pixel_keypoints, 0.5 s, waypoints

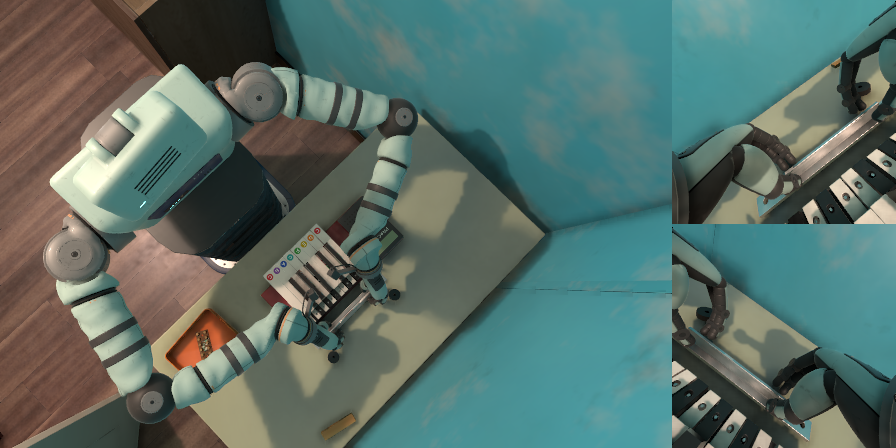R -8 265 1157, 16 -5 99, 71 70 -8, 15, tips 13 26 104, 20 53 105, 6 53 106. L 81 177 1170, -19 29 94, -70 -71 8, 13, tips 13 -26 105, 20 -52 105, 6 -53 105. Base. Camera 1208, 1 -13 -99

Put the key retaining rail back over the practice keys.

R487677502492650502500661502t500504500i500495500m500494500 L544591502527597501534607502t500495500i500504500m500504500 B500500500
